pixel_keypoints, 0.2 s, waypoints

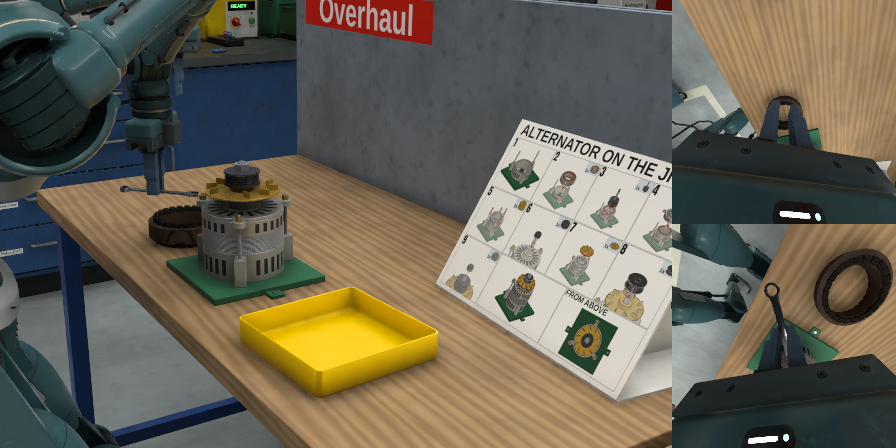R -305 -63 1500, -1 95 31, 22 -30 93, 9. L -318 -262 1723, -1 95 31, 100 0 3, 14. Base. Camera 547, 1 -95 -31

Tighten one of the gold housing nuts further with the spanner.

R312330497314437500317433495 L334204500 B500500500
